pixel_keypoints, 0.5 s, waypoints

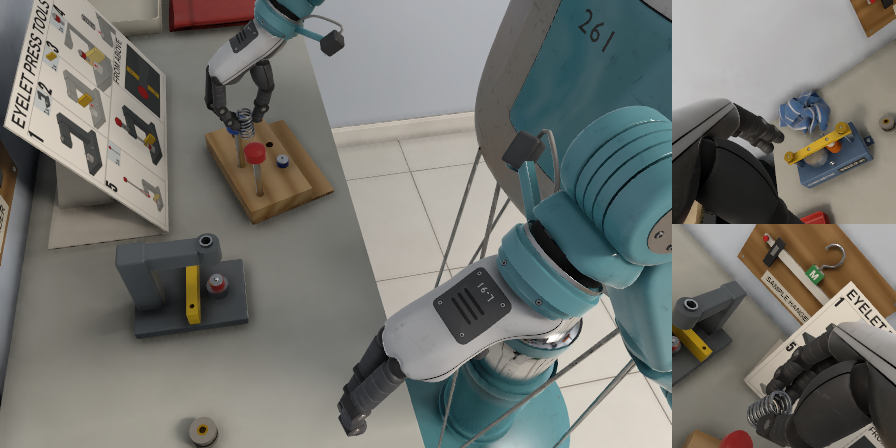R -129 -152 789, -3 62 79, -95 22 -21, 16, tips 15 31 125, 24 62 125, 6 61 125. L 65 121 441, -3 61 79, 90 -33 29, 96, tips 15 12 123, 21 -106 124, 4 -106 125. Base. Camera 761, 3 -61 -79

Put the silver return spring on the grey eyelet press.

R356333388380437402364445402t501517495i499493498m500489495 L608615499640684500515775500 B500500500
